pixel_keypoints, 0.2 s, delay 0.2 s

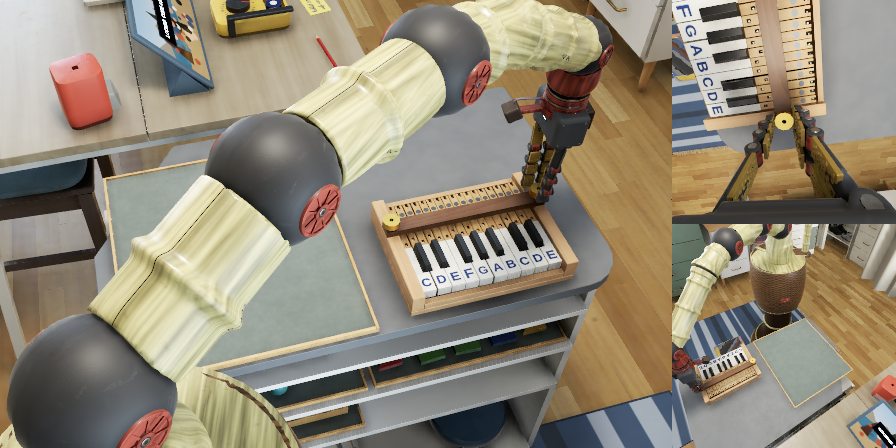R 337 -66 1323, -2 66 75, -17 -74 65, 26. Base. Camera 1754, 1 -66 -75

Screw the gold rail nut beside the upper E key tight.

R718357500694447504709430496
